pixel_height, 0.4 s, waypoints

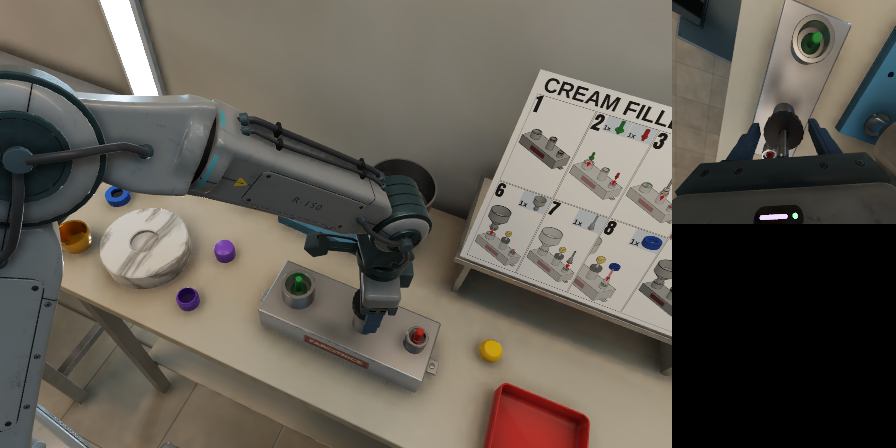R 89 631 315, -1 100 0, 0 0 100, 68. Camera 765, 5 81 59, 100 -6 0

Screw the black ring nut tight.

R368301135500394500500
